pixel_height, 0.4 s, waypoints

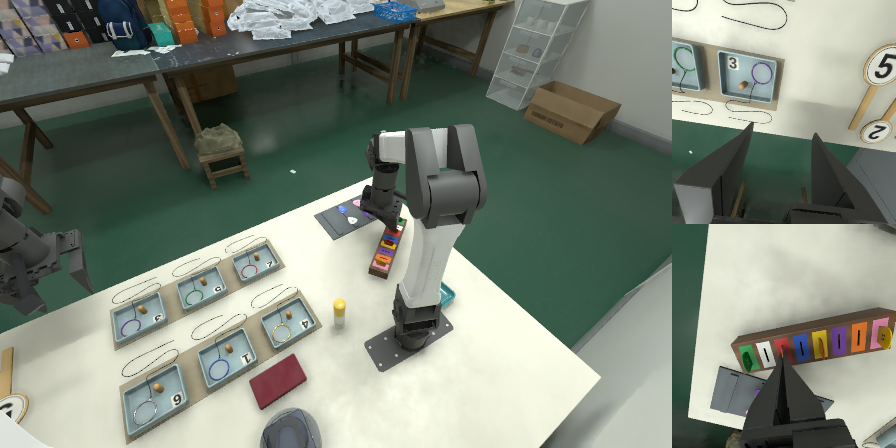R 157 597 532, 1 100 -1, -40 0 -92, 0. L -520 515 278, -3 100 5, -86 0 -51, 75. Camera 644, 0 74 68, 100 0 0

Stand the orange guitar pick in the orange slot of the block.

R395221083504501501501 L065297129
